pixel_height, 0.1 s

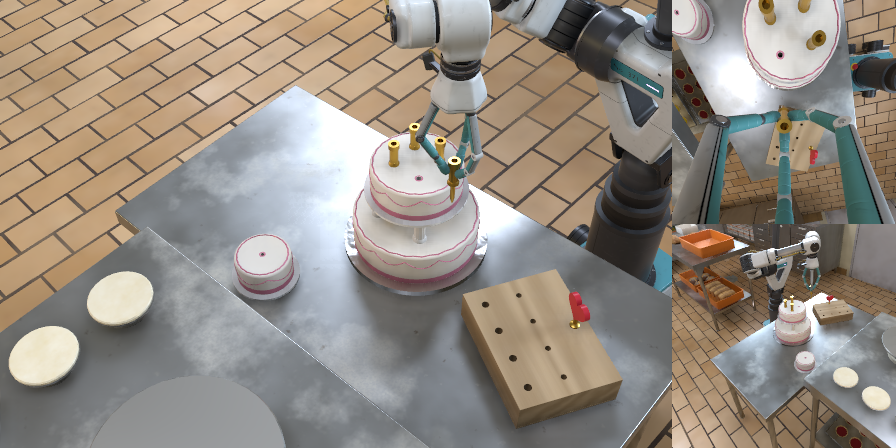R 139 977 995, 0 100 -1, 100 0 0, 11, tips 0 -12 199, 11 6 200, -10 6 199. Base. Camera 1292, -4 74 67, 100 6 0

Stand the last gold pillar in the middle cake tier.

R430145318501500500489t500509497i486491494m511493496 B500500500
